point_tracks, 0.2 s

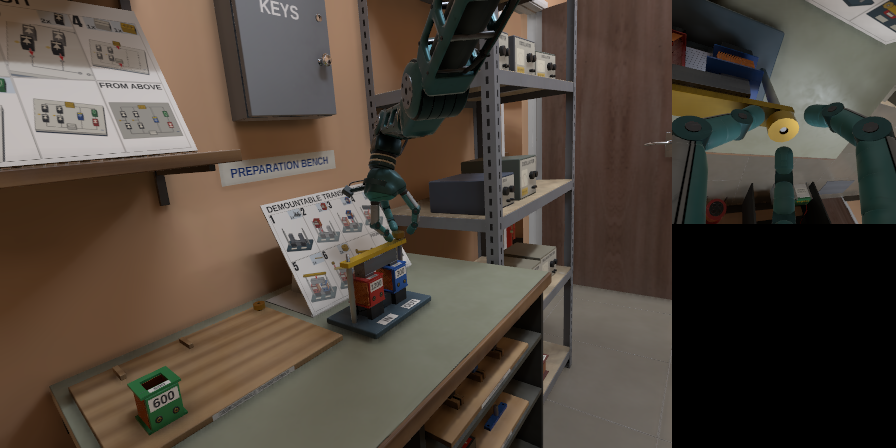R 146 14 897, 32 88 35, 74 -46 49, 42, tips 0 -29 152, 26 15 153, -26 15 152. Base. Camera 1203, -11 -97 -20
0: (382.3, 183.0, 0.855)
1: (387.5, 235.3, 0.882)
2: (404.6, 223.0, 0.913)
3: (0.000, -0.029, 0.152)
4: (0.026, 0.015, 0.153)
5: (-0.026, 0.015, 0.152)
base: (0.000, 0.000, 0.000)

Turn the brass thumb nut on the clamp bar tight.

0: (389.8, 182.8, 0.844)
1: (394.1, 235.7, 0.872)
2: (399.5, 222.8, 0.922)
3: (0.000, -0.030, 0.152)
5: (-0.025, 0.015, 0.152)
